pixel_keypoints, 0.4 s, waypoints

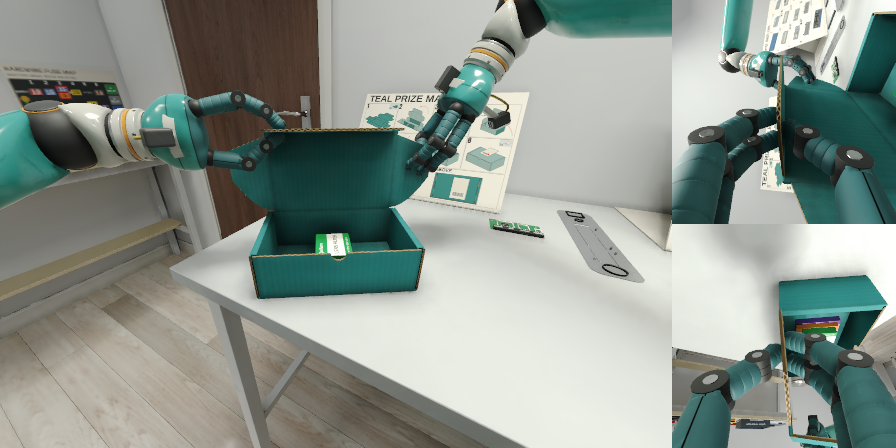R 136 -102 410, -50 79 37, 5 45 -89, 0, tips 0 -8 145, 12 7 146, -12 7 147. L -85 -125 337, 97 -11 23, 0 90 43, 0, tips 0 5 145, 12 -11 146, -12 -8 146. Base. Head -3 27. Camera 252, 0 -89 -45

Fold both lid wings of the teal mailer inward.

R629302501578406501582410501t500516492i500489495m500485493 L340368504438379506436351501t500504500i500498500m500497499 B500500500
